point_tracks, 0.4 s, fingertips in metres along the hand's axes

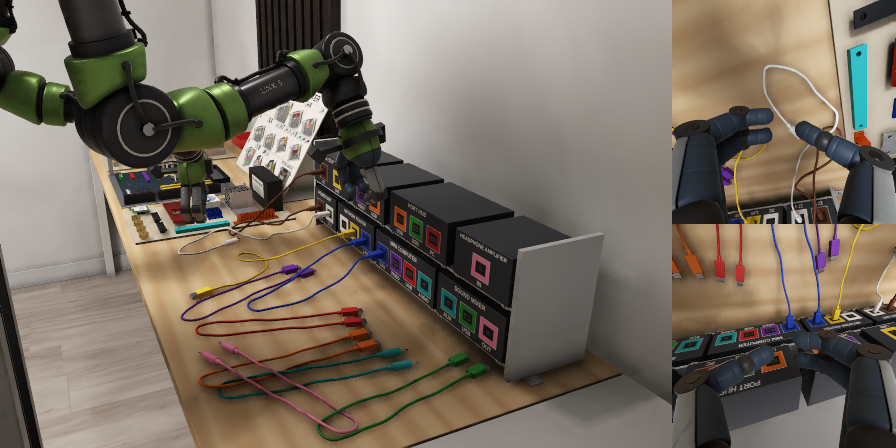R 46 -42 1045, 9 78 62, -46 -52 72, 19, tips 0 -18 129, 12 18 131, -12 18 131. L -290 -8 1306, 6 93 35, 1 -35 94, 21, tips 0 20 129, 12 -19 131, -12 -19 131. Base. Camera 1305, 0 -93 -36
0: (357.7, 137.8, 0.970)
1: (367.8, 204.3, 1.030)
2: (356.6, 192.9, 1.059)
3 thumb: (0.000, -0.018, 0.129)
4 index: (0.012, 0.018, 0.131)
5 middle: (-0.012, 0.018, 0.131)
10: (191.2, 164.8, 1.264)
11: (201.1, 216.0, 1.325)
12: (196.9, 222.7, 1.287)
13 thumb: (0.000, 0.020, 0.129)
14 index: (0.012, -0.019, 0.131)
15 middle: (-0.012, -0.019, 0.131)
base: (0.000, 0.000, 0.000)

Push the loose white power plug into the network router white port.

0: (357.8, 137.9, 0.970)
1: (367.9, 204.4, 1.030)
2: (356.7, 193.0, 1.059)
3 thumb: (0.000, -0.019, 0.129)
10: (216.1, 159.9, 1.282)
11: (221.1, 210.2, 1.346)
12: (225.8, 216.2, 1.310)
14 index: (0.012, -0.018, 0.131)
